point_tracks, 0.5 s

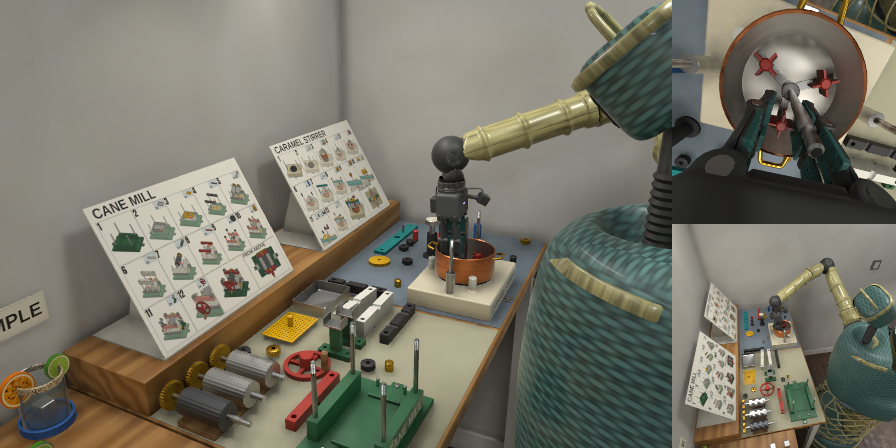R 283 61 1357, 9 95 30, -48 31 -82, 31. Base. Camera 632, -3 -94 -34
0: (451.0, 200.5, 1.321)
1: (455.6, 244.8, 1.378)
2: (449.2, 252.1, 1.336)
base: (0.000, 0.000, 0.000)

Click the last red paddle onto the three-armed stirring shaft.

0: (450.7, 210.6, 1.329)
1: (453.4, 256.4, 1.374)
2: (450.8, 259.4, 1.357)
